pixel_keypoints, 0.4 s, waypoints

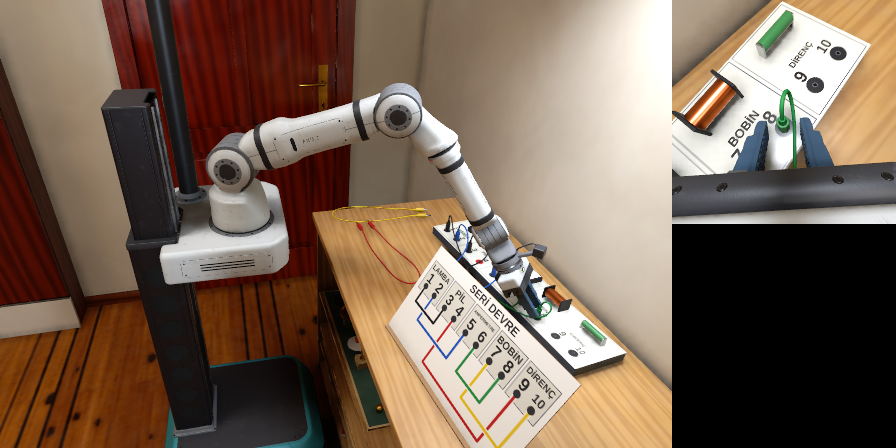R 488 206 1130, 53 83 13, -51 45 -73, 32. Base. Camera 817, 2 -85 -53

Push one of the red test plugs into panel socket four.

R663521477689568485683589489 B500500500
